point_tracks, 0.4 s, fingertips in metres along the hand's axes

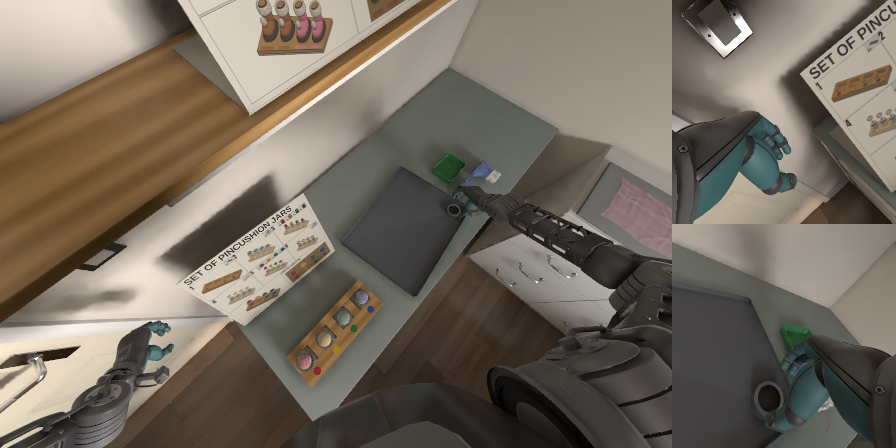R 493 -76 897, 0 35 94, -6 -93 35, 66, tips 15 6 124, 24 88 125, 7 87 126, -10 40 66. L -449 305 592, -2 37 93, 58 76 -29, 29, tips 15 -25 124, 24 -69 125, 6 -69 126, -10 -40 66. Base. Head -19 69. Camera 871, 0 -36 -93
0: (475.8, 189.0, 0.784)
1: (460.9, 213.8, 0.881)
2: (455.3, 194.3, 0.912)
3 thumb: (0.015, 0.006, 0.124)
4 index: (0.024, 0.088, 0.125)
5 middle: (0.007, 0.087, 0.126)
6 ring: (-0.010, 0.040, 0.066)
10: (126.7, 344.5, 0.481)
11: (168.4, 346.8, 0.585)
12: (161.8, 329.9, 0.599)
13 thumb: (0.015, -0.025, 0.124)
14 index: (0.024, -0.069, 0.125)
15 middle: (0.006, -0.069, 0.126)
16 ring: (-0.010, -0.040, 0.066)
base: (0.000, 0.000, 0.000)
head: (-0.335, 1.199)

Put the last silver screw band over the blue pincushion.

0: (472.1, 192.7, 0.807)
1: (458.1, 216.4, 0.904)
2: (452.6, 197.4, 0.934)
6 ring: (-0.010, 0.041, 0.065)
10: (126.7, 344.5, 0.481)
11: (168.4, 346.9, 0.585)
12: (161.7, 329.9, 0.599)
14 index: (0.023, -0.069, 0.126)
head: (-0.334, 1.199)
